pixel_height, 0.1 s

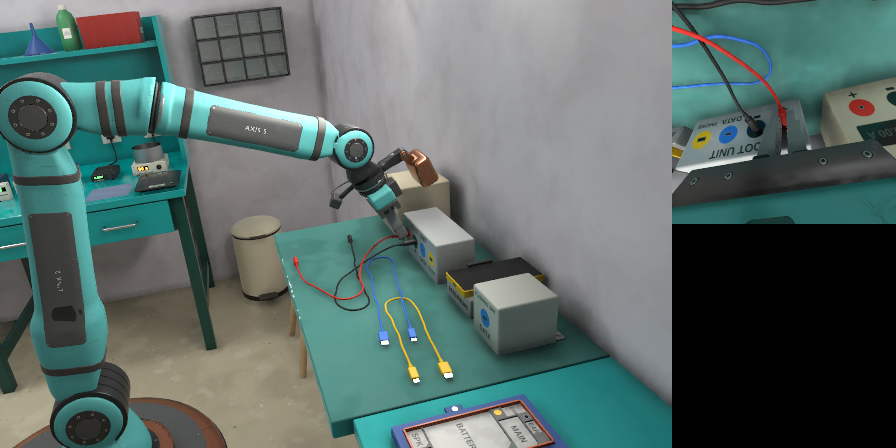R 89 473 1077, 41 91 9, -22 0 98, 9. Camera 529, -4 38 92, 99 10 0

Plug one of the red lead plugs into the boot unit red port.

R398230056500500500515
